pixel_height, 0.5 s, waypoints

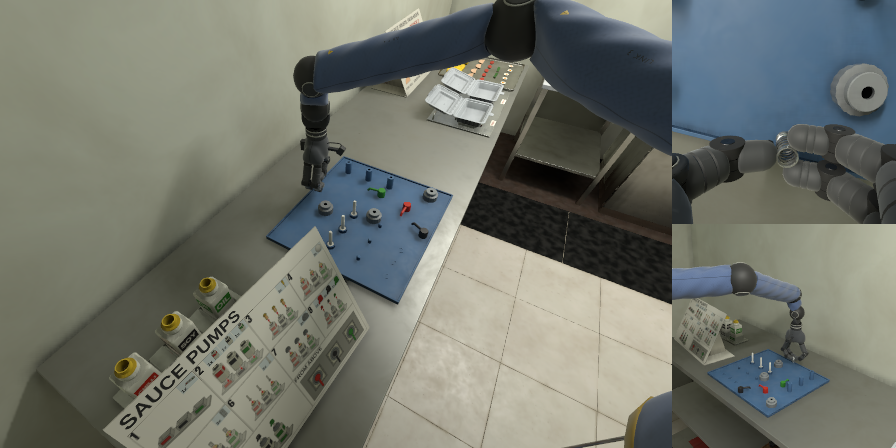R -54 677 793, -1 100 0, -32 0 -95, 5, tips 0 -17 158, 15 12 160, -15 10 160. Base. Camera 729, 0 74 67, 100 -1 0

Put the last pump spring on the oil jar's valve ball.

R284202118497500491497t500501499i500499499m500499499
